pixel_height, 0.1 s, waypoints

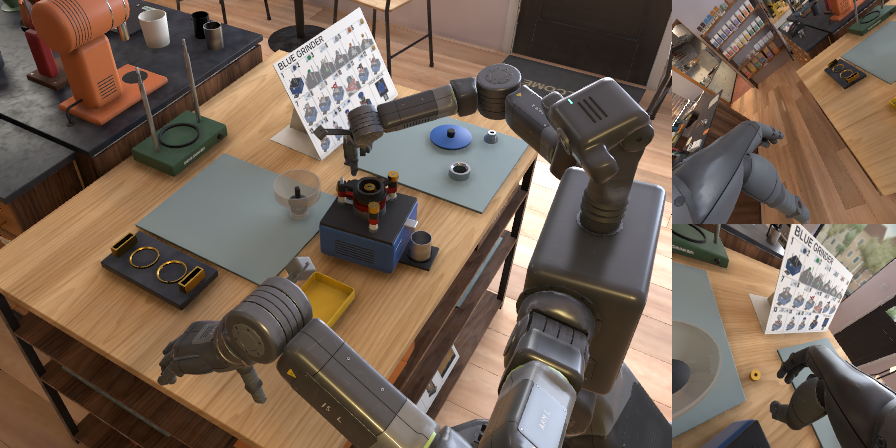R 18 1025 1329, -1 100 1, -11 -1 99, 33, tips 15 23 124, 24 71 126, 6 71 125, -10 40 64, -22 39 57. L -170 734 497, 0 100 0, 90 0 -44, 96, tips 15 12 123, 21 -106 124, 4 -106 125, -13 -107 122, -28 -104 102. Base. Camera 1142, -2 68 73, 100 2 0

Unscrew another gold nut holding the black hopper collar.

R365159171500545499501t499499500i500501500m500500500r500500502l501499501 L219377409500500500500 B500500500
